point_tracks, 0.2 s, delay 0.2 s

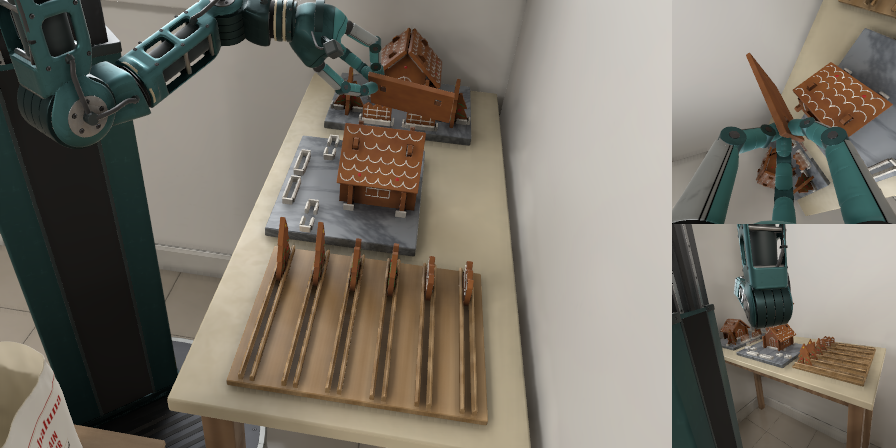R 58 -232 971, 74 42 53, -68 40 62, 4, tips 0 -9 150, 12 7 153, -7 4 150. Base. Camera 658, 5 -78 -62
0: (314.1, 31.2, 0.907)
1: (377.1, 71.5, 0.963)
2: (366.1, 79.9, 0.978)
3: (0.000, -0.009, 0.150)
4: (0.012, 0.007, 0.153)
5: (-0.007, 0.004, 0.150)
base: (0.000, 0.000, 0.000)

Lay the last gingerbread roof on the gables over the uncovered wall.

0: (298.3, 63.7, 0.979)
1: (356.7, 90.4, 1.047)
2: (348.7, 97.2, 1.059)
3: (0.000, 0.002, 0.143)
4: (-0.012, -0.007, 0.137)
5: (0.009, -0.005, 0.139)
